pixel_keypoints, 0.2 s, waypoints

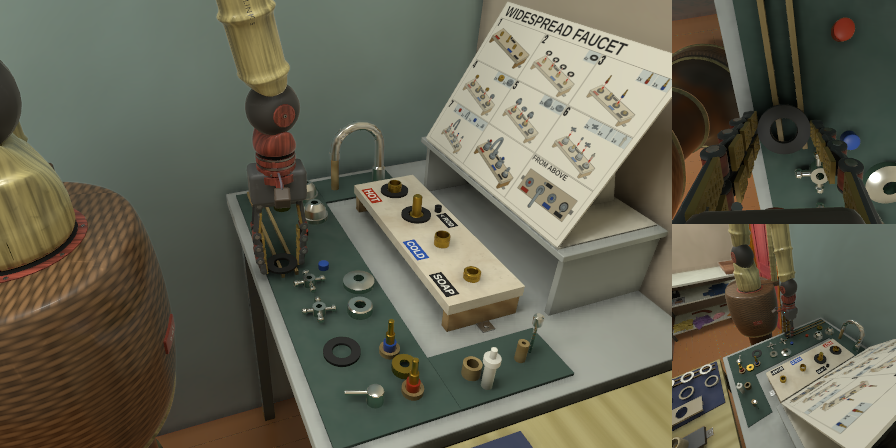R -98 57 952, -1 84 54, 97 -13 21, 55. Camera 599, -1 -84 -55

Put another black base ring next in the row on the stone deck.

R442449491426541493465533492
